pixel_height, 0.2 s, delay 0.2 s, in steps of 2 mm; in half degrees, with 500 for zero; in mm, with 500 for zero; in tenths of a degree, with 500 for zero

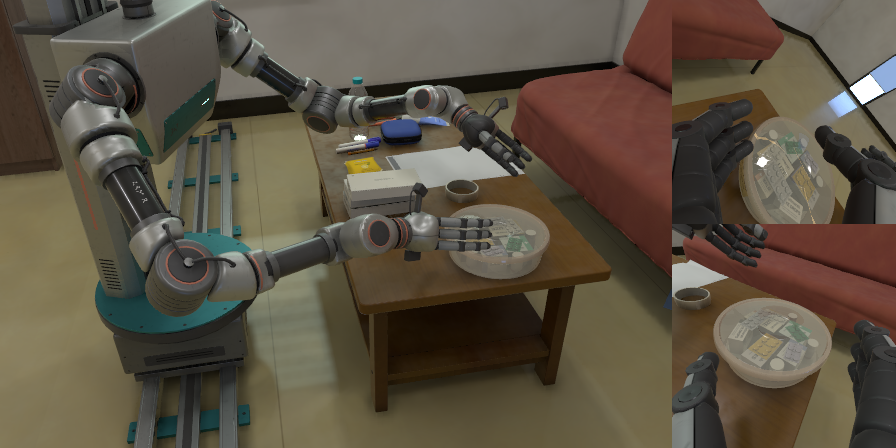R 214 689 1053, 80 29 52, 59 -25 -77, 126, tips 0 -75 145, 23 74 147, 0 74 147, -23 74 147. L 375 642 1253, 56 33 -76, -53 -56 -63, 61, tips 0 40 145, 23 -38 147, 0 -38 147, -23 -38 147. Base. Camera 1226, -3 54 84, 100 5 0

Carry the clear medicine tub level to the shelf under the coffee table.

R457228265514504513500t500500500i500500500m500500500r500500500 L516166286482491527500t500500500i500500500m500500500r500500500 B500500500
